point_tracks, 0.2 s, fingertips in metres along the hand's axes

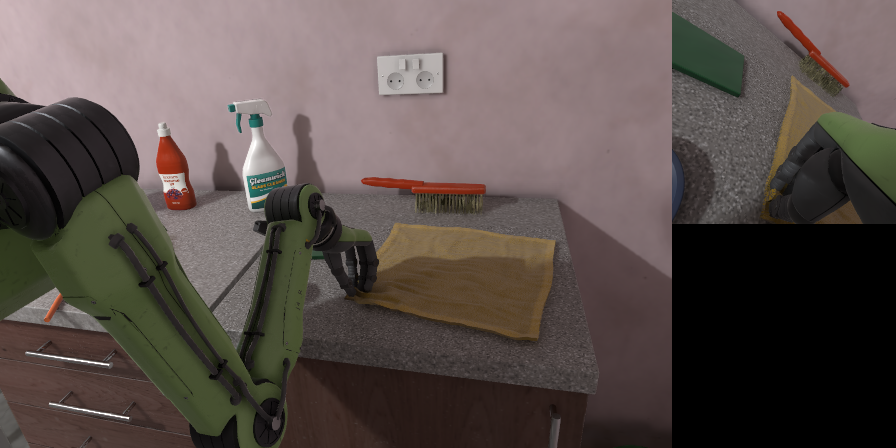R 31 105 876, 23 89 38, 54 -45 71, 3, tips 13 33 125, 21 54 126, 4 50 127, -13 48 122. Camera 1361, -9 -90 -43
0: (336.9, 221.6, 0.830)
1: (349.5, 286.9, 0.867)
2: (356.4, 279.8, 0.884)
3 thumb: (0.013, 0.033, 0.125)
4 index: (0.021, 0.054, 0.126)
5 middle: (0.004, 0.050, 0.127)
6 ring: (-0.013, 0.048, 0.122)

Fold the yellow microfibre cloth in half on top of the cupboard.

0: (337.9, 223.6, 0.833)
1: (350.7, 288.1, 0.871)
2: (356.6, 282.1, 0.885)
3 thumb: (0.016, 0.043, 0.122)
4 index: (0.020, 0.045, 0.123)
5 middle: (0.004, 0.045, 0.124)
6 ring: (-0.013, 0.047, 0.121)
